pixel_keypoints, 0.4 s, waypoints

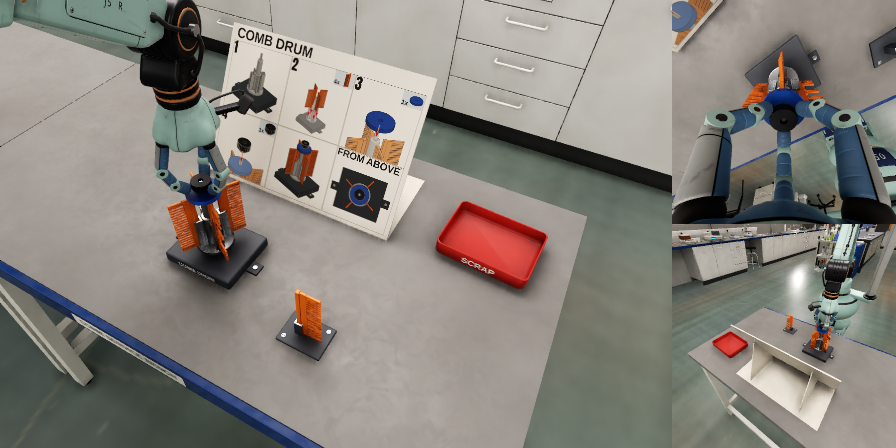R -213 -68 779, -1 68 73, -4 73 -68, 32, tips 0 -23 147, 21 12 147, -21 12 147. Base. Camera 704, 1 -68 -73

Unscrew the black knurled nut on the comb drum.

R348339500363424491366444509t500510496i489494495m511494495
